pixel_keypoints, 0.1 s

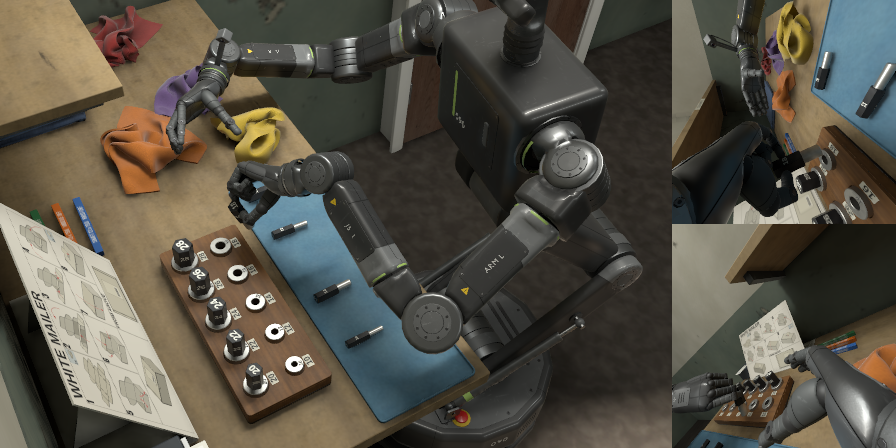R -251 -173 1556, 41 82 -39, -87 24 -42, 96, tips 15 -12 123, 21 106 124, 4 106 125, -13 107 122, -28 104 102. L -185 -23 1452, -69 67 28, 44 69 -58, 11, tips 18 -28 107, 18 -63 109, 7 -45 63, -10 -43 56, -22 -41 51. Base. Camera 1227, 3 -65 -76

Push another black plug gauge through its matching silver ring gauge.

R351298500 L442422514393487503389476498t500494496i502510495m500501500r500500500l500500500 B500500500
